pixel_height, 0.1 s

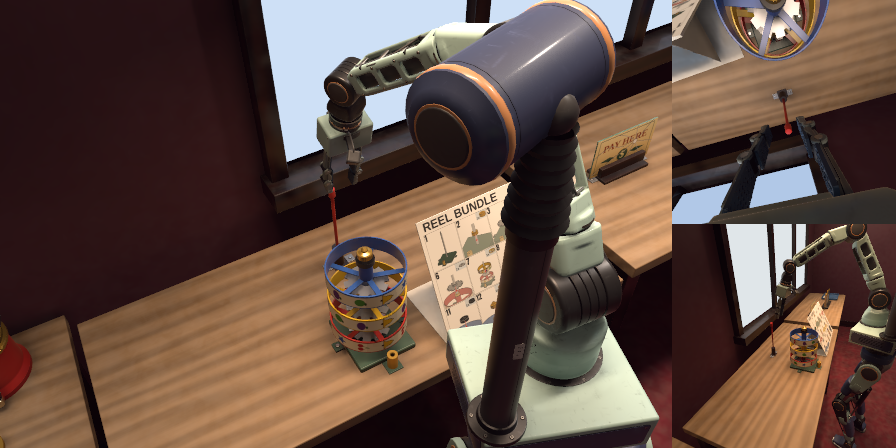R -53 848 1053, -11 97 23, -90 0 -43, 46. Base. Camera 1166, -5 68 73, 100 7 0

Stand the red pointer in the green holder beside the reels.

R338174316502482501500 B500500500
